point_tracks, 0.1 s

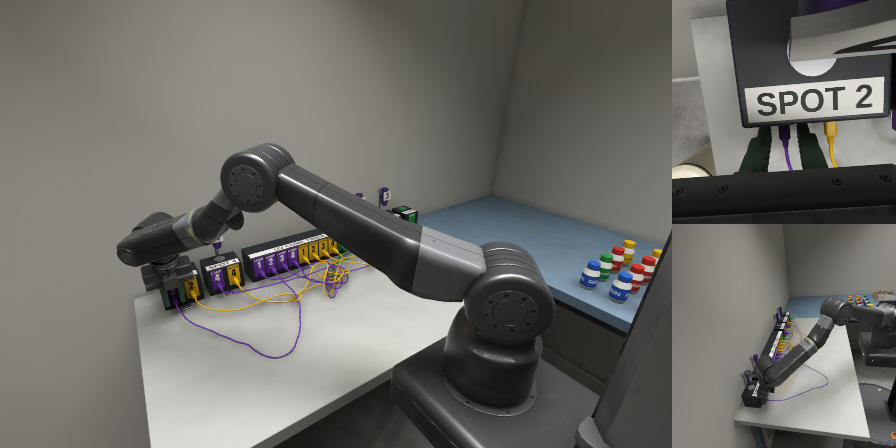R -435 203 899, -9 83 55, 85 -23 48, 27. Base. Camera 585, -2 -91 -40
0: (165.1, 264.5, 0.833)
1: (164.2, 301.2, 0.888)
2: (182.9, 295.3, 0.910)
base: (0.000, 0.000, 0.000)

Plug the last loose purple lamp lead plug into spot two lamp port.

0: (165.1, 264.3, 0.832)
1: (164.0, 301.2, 0.887)
2: (183.0, 295.2, 0.910)
